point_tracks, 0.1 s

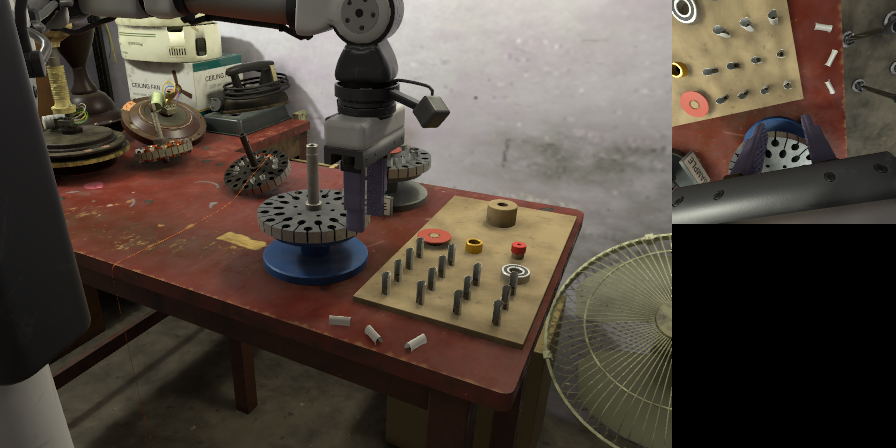R 35 -13 647, 1 91 41, -49 36 -79, 42. Base. Camera 354, -1 -91 -41
0: (365.8, 111.1, 0.598)
1: (376.1, 203.4, 0.672)
2: (352.7, 221.5, 0.623)
base: (0.000, 0.000, 0.000)

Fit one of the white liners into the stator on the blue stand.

0: (383.7, 147.7, 0.594)
1: (388.9, 239.4, 0.660)
2: (373.6, 254.2, 0.626)
